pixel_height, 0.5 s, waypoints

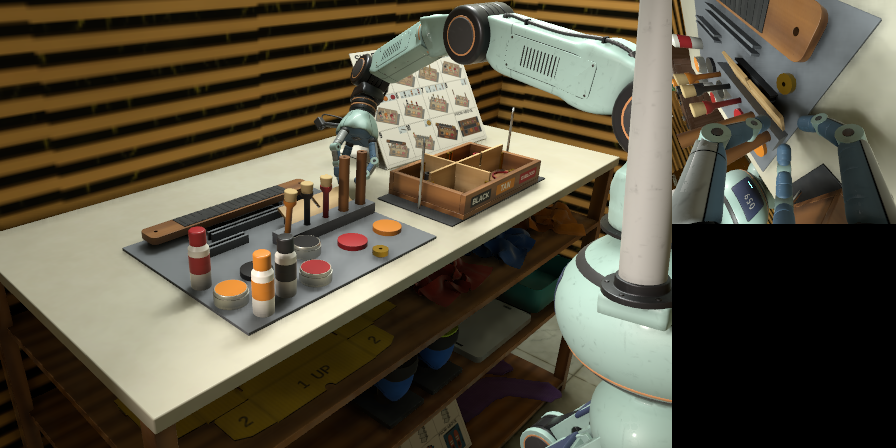R 31 468 1241, -22 73 -64, 63 61 48, 36, tips 0 -26 147, 22 13 146, -22 13 147. Base. Camera 527, 1 43 91, 100 -2 0

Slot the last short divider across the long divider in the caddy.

R339190039499500501499t500501499i500500500m500500500 B500500500
